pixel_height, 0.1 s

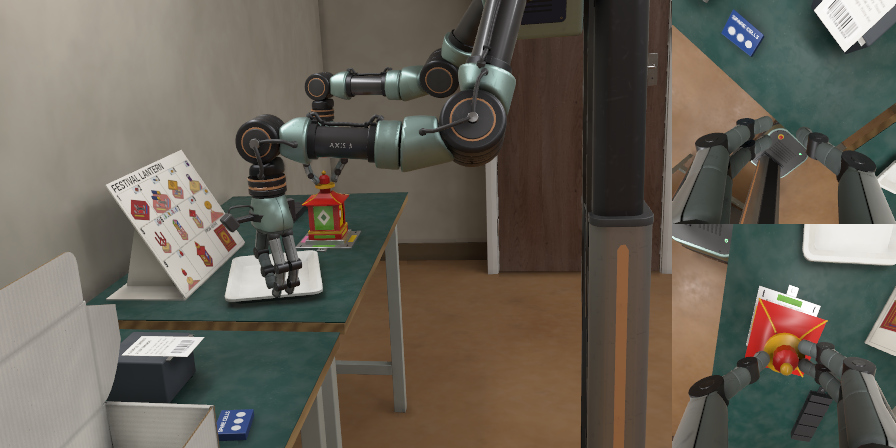R -59 408 1983, -4 100 -1, -99 -4 -15, 31, tips 0 -25 145, 12 24 147, -12 23 147. L -125 411 1181, 0 100 0, -51 0 86, 26, tips 0 22 146, 12 -20 146, -12 -20 146. Base. Camera 583, -2 26 97, 100 7 0

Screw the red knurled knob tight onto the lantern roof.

R324176176500444500494t500505500i500495500m500494500 L276282173500500500501t500500500i500500500m500500500 B500500500
